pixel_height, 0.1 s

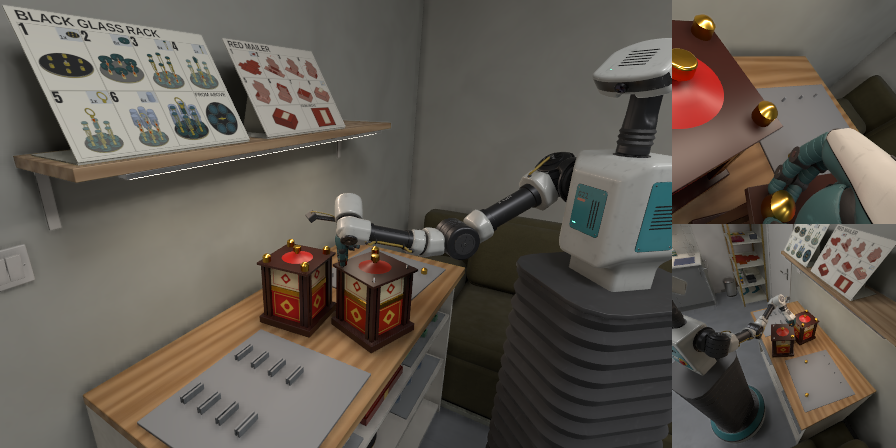R 22 487 1058, 0 100 0, 3 0 100, 18, tips 15 30 124, 24 62 125, 5 63 125, -10 42 56, -22 42 51. Base. Camera 724, 0 33 94, 100 0 0

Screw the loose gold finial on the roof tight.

R342259237501521500499t500499500i499501500m500501500r500500500l501500500 B500500500
